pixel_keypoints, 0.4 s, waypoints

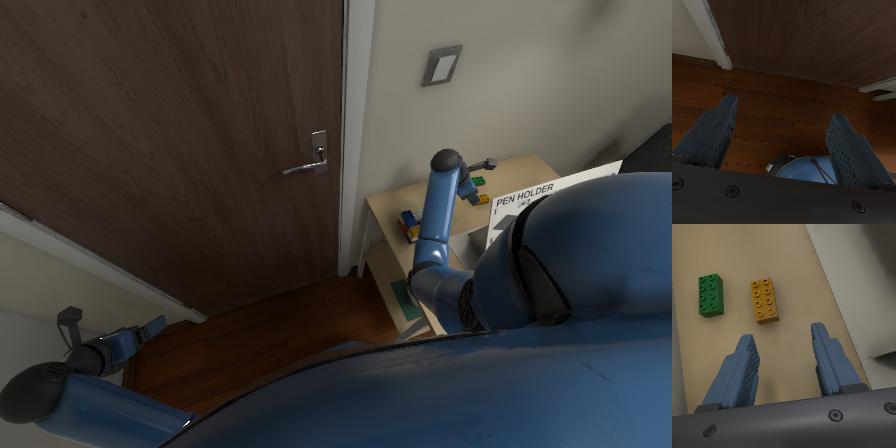R 442 -101 831, 67 27 69, 18 84 -51, 48. L -454 244 589, -11 0 99, 95 -28 10, 80. Base. Camera 748, 0 -54 -84

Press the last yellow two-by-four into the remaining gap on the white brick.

R634429572638439564649461565 L263693501 B500500500
